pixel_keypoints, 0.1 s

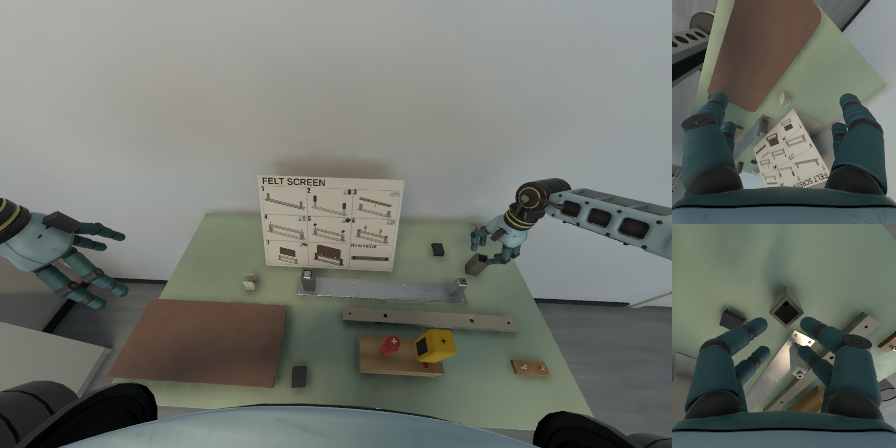R 433 79 644, -1 63 78, 48 69 -55, 33, tips 18 -25 131, 19 25 131, -19 25 131, -19 -25 131. L -415 77 408, 15 54 83, -54 -66 53, 112, tips 19 66 131, 19 -66 131, -19 -66 131, -19 66 131. Base. Camera 678, 0 -63 -78

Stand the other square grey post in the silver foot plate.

R674506529644535521656553529t500500500i500500500m500500500r500500500 L187512501 B500500500
